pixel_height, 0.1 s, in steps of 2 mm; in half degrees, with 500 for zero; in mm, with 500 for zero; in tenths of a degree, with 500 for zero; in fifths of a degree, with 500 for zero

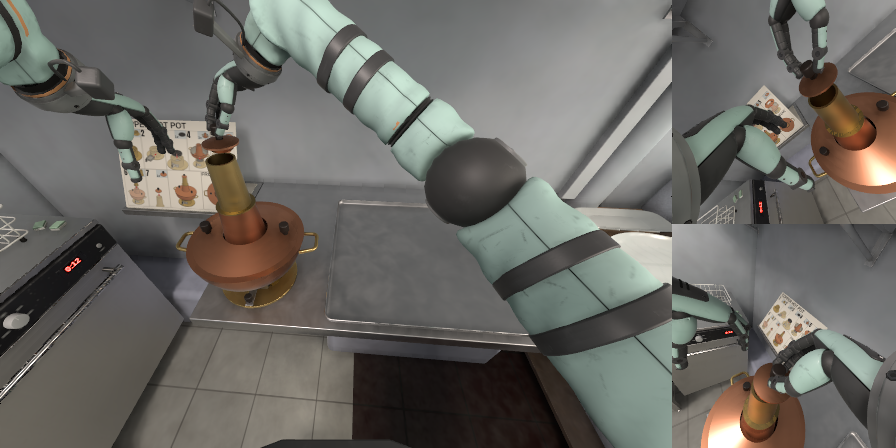R -194 148 397, -43 86 -28, -54 1 84, 14, tips 12 26 105, 20 51 105, 5 53 105. L -285 176 341, 0 100 0, 4 0 -100, 75, tips 13 5 105, 21 -82 105, 5 -83 105. Base. Head 0 37. Camera 1407, 0 67 74, 100 0 0

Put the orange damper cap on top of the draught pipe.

R212129627500500501486t501508498i499495499m500496498 L151159615500500500501t500500500i500500500m500500500 B500500500 E499500
